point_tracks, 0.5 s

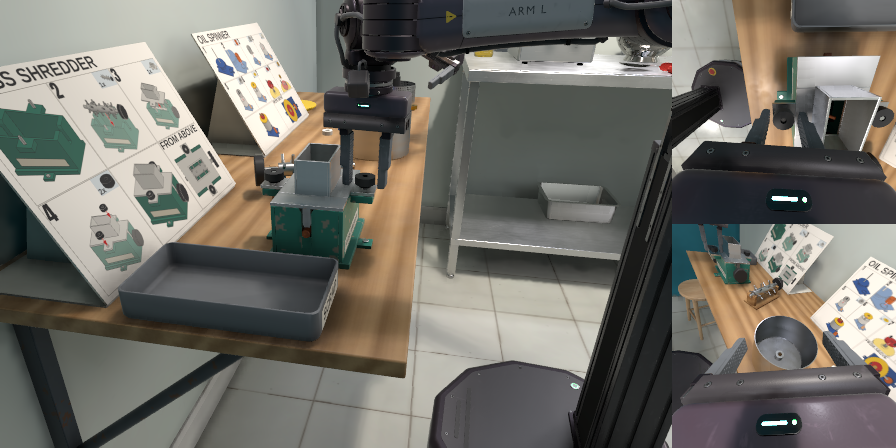R 179 -356 1133, -73 60 -33, -69 -60 42, 110. L 41 -67 699, -1 90 43, -96 -13 25, 40. Base. Camera 351, 1 -90 -43
0: (445.8, 44.8, 1.173)
1: (433.7, 83.1, 1.106)
2: (391.6, 57.0, 1.160)
10: (367.3, 90.8, 0.648)
11: (343.7, 173.9, 0.707)
12: (384.4, 178.5, 0.692)
base: (0.000, 0.000, 0.000)

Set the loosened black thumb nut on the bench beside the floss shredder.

0: (445.8, 44.8, 1.173)
1: (433.6, 83.2, 1.106)
2: (391.5, 57.0, 1.160)
10: (367.1, 91.5, 0.647)
11: (358.6, 170.0, 0.725)
12: (369.5, 184.3, 0.673)
